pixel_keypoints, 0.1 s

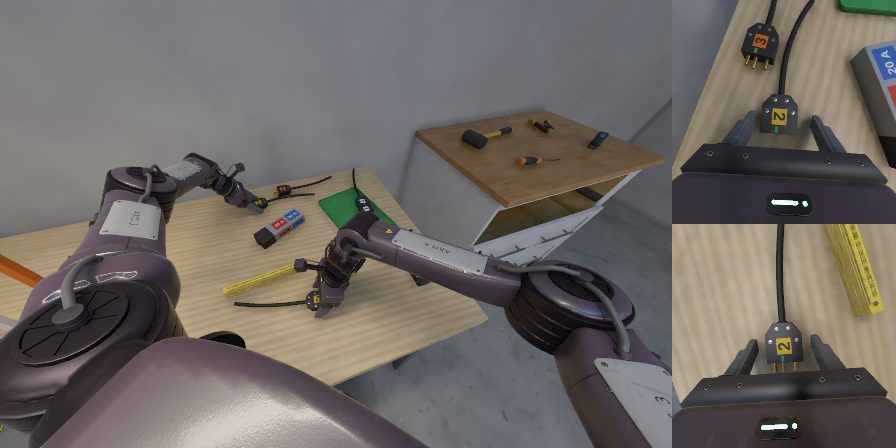R -49 206 617, -35 67 66, -13 -73 67, 76. L -312 -78 882, 50 36 78, 48 64 -60, 78. Base. Head 29 47. Camera 1432, 0 -68 -73

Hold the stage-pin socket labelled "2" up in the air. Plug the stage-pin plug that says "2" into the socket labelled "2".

R496578502483637502480588502 L394448502424480502417459502 B500500500 E500500
